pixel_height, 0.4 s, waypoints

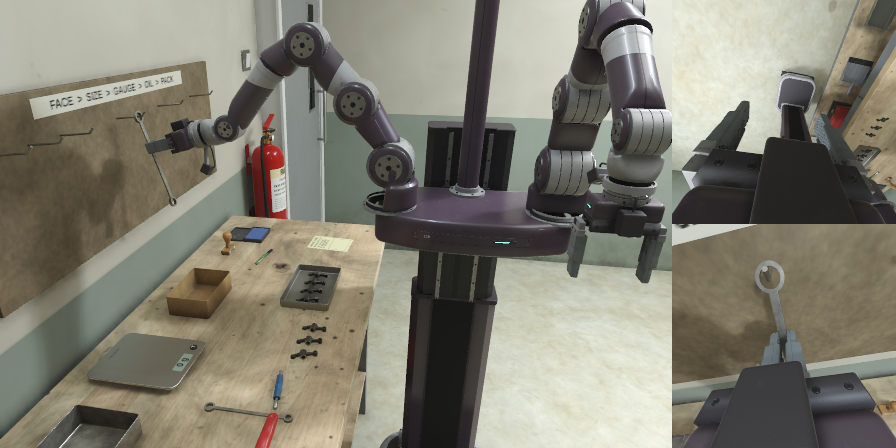R -466 291 1198, -94 27 19, 20 0 98, 11. L 438 369 679, 0 100 0, -98 0 18, 94. Camera 743, 0 39 92, 100 0 0

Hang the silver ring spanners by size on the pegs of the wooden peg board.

R145148443505500523490 L607269374
